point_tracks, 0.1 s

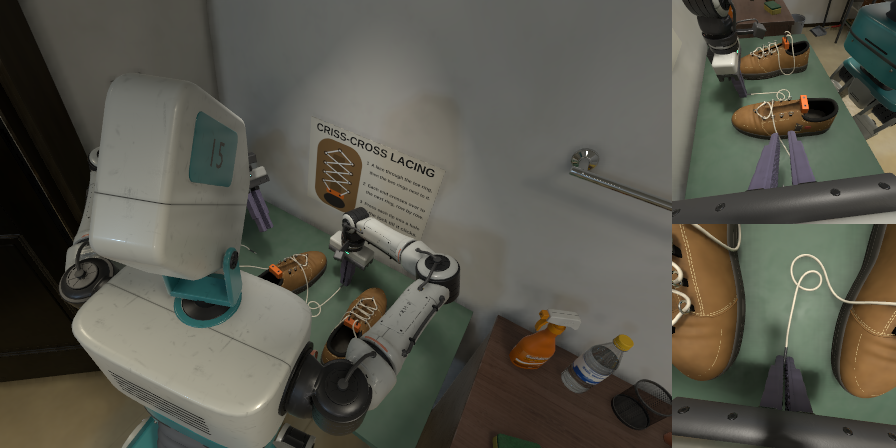R 31 178 1145, -9 73 68, -78 -48 40, 5. L -209 6 1070, 36 91 19, -61 39 -69, 15. Base. Camera 924, 9 -72 -68
0: (349.3, 254.0, 1.063)
1: (347.9, 281.3, 1.140)
2: (341.8, 277.2, 1.149)
10: (248.0, 187.3, 1.047)
11: (260.0, 227.5, 1.058)
12: (268.8, 222.9, 1.081)
base: (0.000, 0.000, 0.000)

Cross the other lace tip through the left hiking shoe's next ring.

0: (351.4, 252.4, 1.069)
1: (352.5, 281.5, 1.142)
2: (341.1, 273.8, 1.160)
10: (248.0, 187.4, 1.047)
11: (260.0, 227.5, 1.058)
12: (268.8, 222.9, 1.081)
